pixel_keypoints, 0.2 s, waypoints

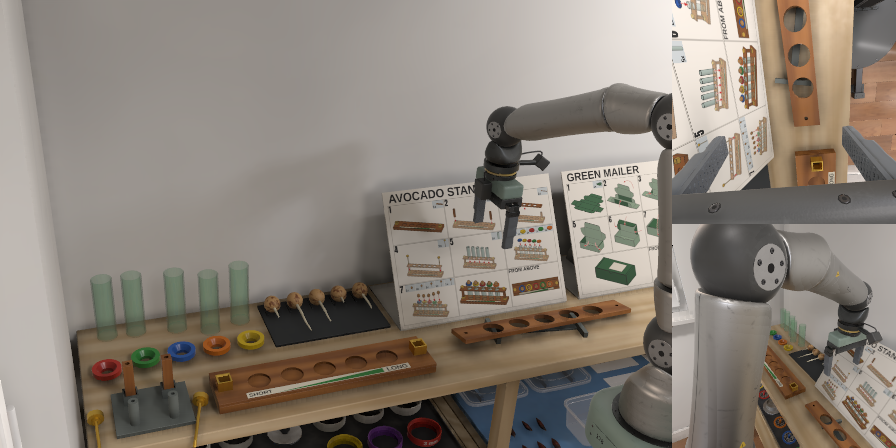R 322 11 1641, -3 89 45, 33 43 -84, 110. Base. Camera 985, 3 -89 -45

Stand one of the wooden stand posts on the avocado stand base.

R661426500639486500670528500 B542500500
